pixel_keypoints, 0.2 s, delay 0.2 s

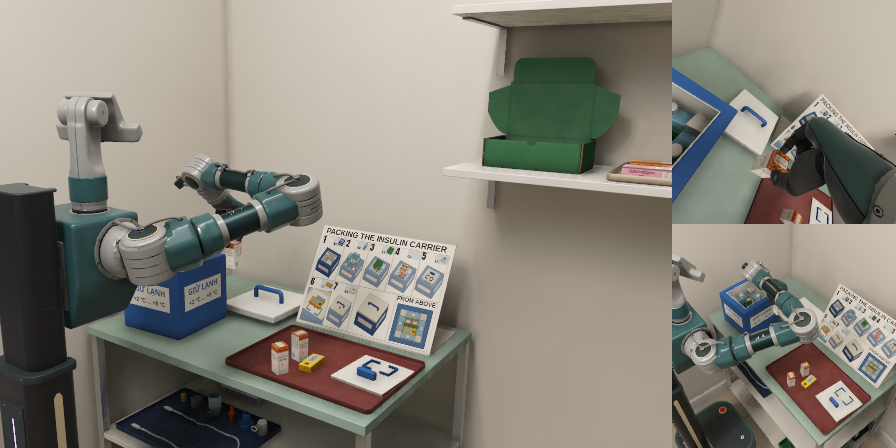R -277 45 1634, 7 98 16, 57 -17 80, 14, tips 15 26 125, 16 66 126, 7 44 65, -10 42 58, -22 41 52. Base. Camera 677, 2 -98 -22

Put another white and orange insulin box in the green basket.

R365437522367502526372501519t501510498i501491498m500500500r500499501l501500500 B500500500
